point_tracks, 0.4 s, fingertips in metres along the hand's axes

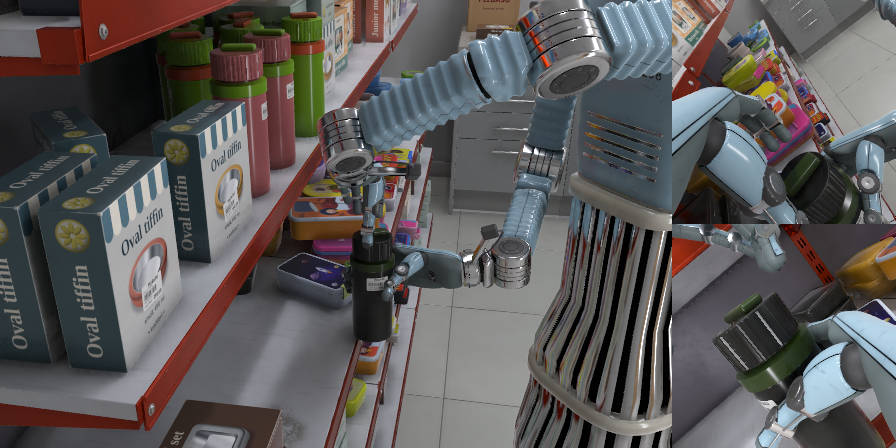R 58 102 1163, -63 50 -59, -76 -28 59, 64, tips 16 50 129, 24 129 127, 6 131 128, -11 135 122, -28 135 107. L 56 -2 1132, 3 92 39, -14 39 -91, 99, tips 17 -32 128, 25 -148 128, 6 -148 128, -12 -148 122, -28 -151 106. Camera 695, -1 -91 -42
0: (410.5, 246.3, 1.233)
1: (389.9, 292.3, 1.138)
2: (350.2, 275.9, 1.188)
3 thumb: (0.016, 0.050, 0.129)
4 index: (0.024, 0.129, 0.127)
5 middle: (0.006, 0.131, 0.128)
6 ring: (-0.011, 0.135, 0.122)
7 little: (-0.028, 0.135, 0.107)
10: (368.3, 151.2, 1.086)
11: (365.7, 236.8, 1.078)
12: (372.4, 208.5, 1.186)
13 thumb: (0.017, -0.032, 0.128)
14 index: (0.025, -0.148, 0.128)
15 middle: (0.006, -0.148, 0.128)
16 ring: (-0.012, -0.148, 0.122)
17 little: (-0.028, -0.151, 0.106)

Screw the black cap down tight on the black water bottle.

0: (371.6, 241.5, 1.255)
1: (345.3, 286.0, 1.166)
2: (314.3, 272.3, 1.205)
3 thumb: (0.015, 0.068, 0.128)
4 index: (0.024, 0.111, 0.126)
5 middle: (0.006, 0.121, 0.127)
6 ring: (-0.011, 0.129, 0.123)
7 little: (-0.026, 0.132, 0.108)
10: (359.5, 127.7, 1.070)
11: (357.1, 214.6, 1.061)
12: (364.6, 187.6, 1.171)
13 thumb: (0.017, -0.031, 0.126)
14 index: (0.025, -0.147, 0.128)
16 ring: (-0.011, -0.148, 0.122)
